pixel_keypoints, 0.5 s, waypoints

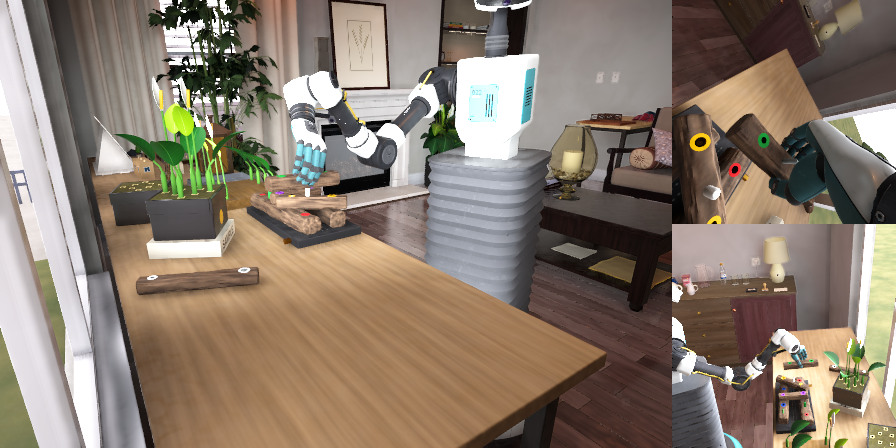R -77 -111 999, -30 94 16, 56 31 -77, 37, tips 15 20 124, 21 72 126, 4 72 125, -13 71 122, -27 68 109. Base. Camera 383, -2 -95 -32

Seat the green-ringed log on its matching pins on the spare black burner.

R465347615449410602457413619t498522494i499487497m500493498r500497499l500500500 B500500500
